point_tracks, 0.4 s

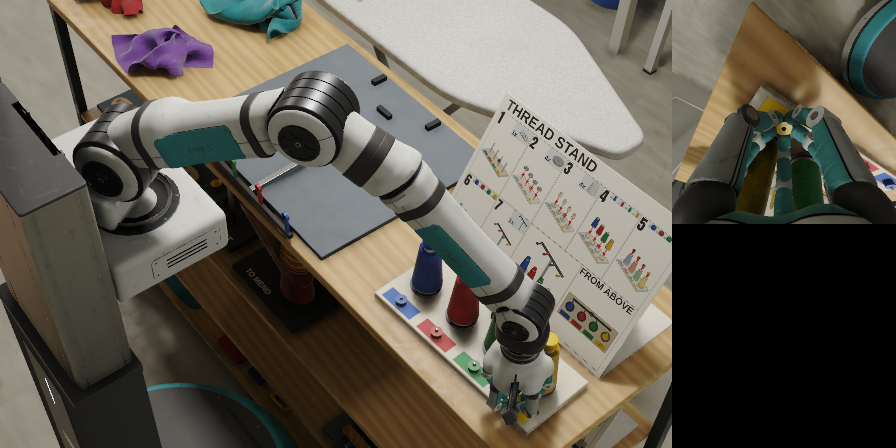R 285 277 1613, 8 62 78, -37 -71 60, 15, tips 0 -16 146, 15 -5 146, 10 13 146, -9 13 146, -15 -6 146. Base. Camera 2259, 0 -67 -74
0: (518.0, 357.4, 1.519)
1: (518.7, 405.0, 1.602)
2: (508.1, 387.0, 1.623)
3: (0.000, -0.016, 0.146)
4: (0.015, -0.005, 0.146)
5: (0.010, 0.013, 0.146)
6: (-0.009, 0.013, 0.146)
7: (-0.015, -0.006, 0.146)
base: (0.000, 0.000, 0.000)

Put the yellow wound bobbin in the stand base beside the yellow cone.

0: (517.2, 361.6, 1.527)
1: (515.8, 404.8, 1.615)
2: (509.7, 394.5, 1.627)
3: (0.000, -0.011, 0.144)
4: (0.009, -0.004, 0.144)
5: (0.003, 0.007, 0.142)
6: (-0.005, 0.007, 0.142)
7: (-0.008, -0.002, 0.142)
